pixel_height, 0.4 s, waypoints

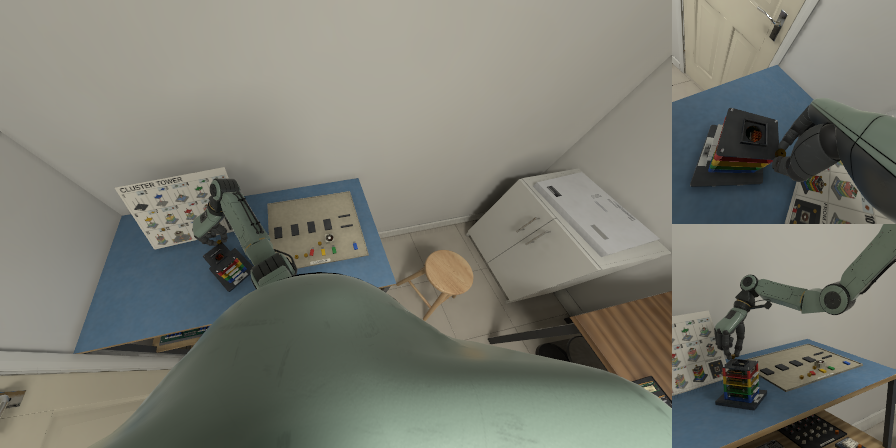R -460 781 408, 1 100 0, -93 1 -37, 4, tips 19 40 149, 21 74 151, 8 53 90, -13 48 80. Base. Camera 941, 0 85 53, 100 0 0

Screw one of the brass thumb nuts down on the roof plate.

R218240161500567500497t502513496i503485495m500500494r500500494 B500500500
